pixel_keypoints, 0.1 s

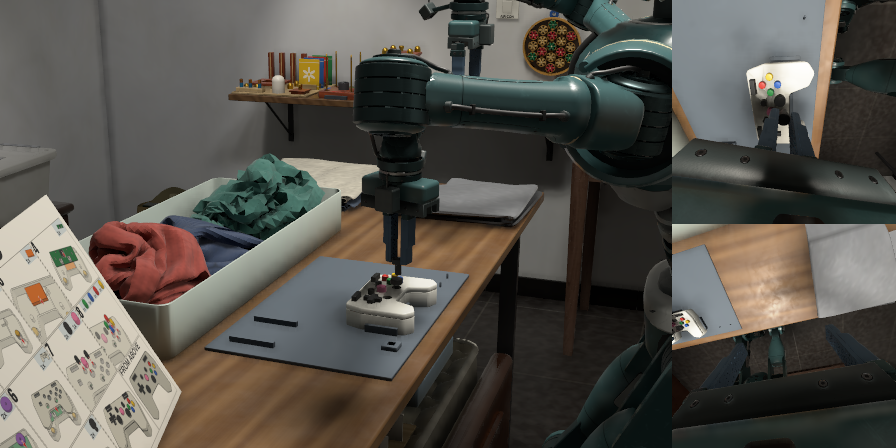R 240 -253 1706, 1 96 29, 37 -27 89, 110. L 96 47 1415, 0 96 29, 80 17 -57, 16. Base. Camera 1381, -1 -96 -29

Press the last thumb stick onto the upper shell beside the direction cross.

R631195500 L553444484557561487546558481 B500500500
